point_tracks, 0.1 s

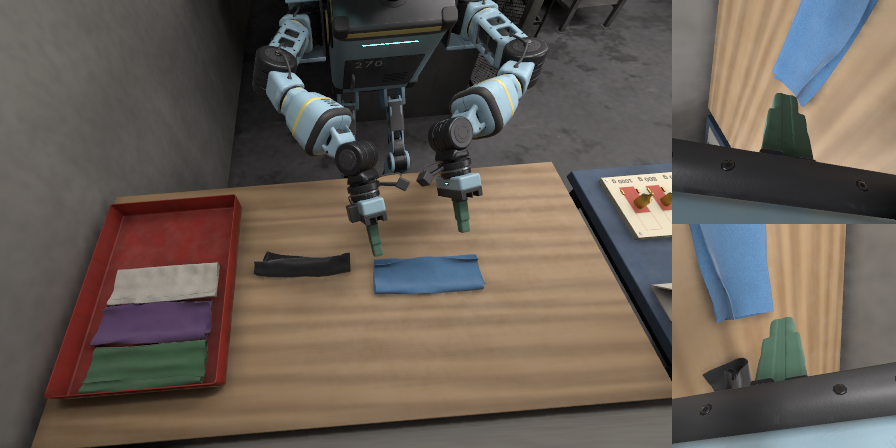R 92 58 711, 23 95 21, 15 17 -97, 0. L 294 6 732, 22 95 20, -15 -17 97, 0. Base. Camera 1597, -4 -51 -86
0: (364.7, 197.1, 0.687)
1: (374.9, 247.9, 0.721)
2: (377.4, 250.2, 0.702)
10: (454.9, 174.3, 0.708)
11: (460.3, 224.8, 0.742)
12: (465.0, 226.4, 0.723)
base: (0.000, 0.000, 0.000)

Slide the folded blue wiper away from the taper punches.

0: (374.0, 203.9, 0.700)
1: (380.2, 254.2, 0.734)
2: (382.3, 256.8, 0.715)
10: (466.0, 188.2, 0.712)
11: (467.7, 238.6, 0.745)
12: (472.1, 240.7, 0.725)
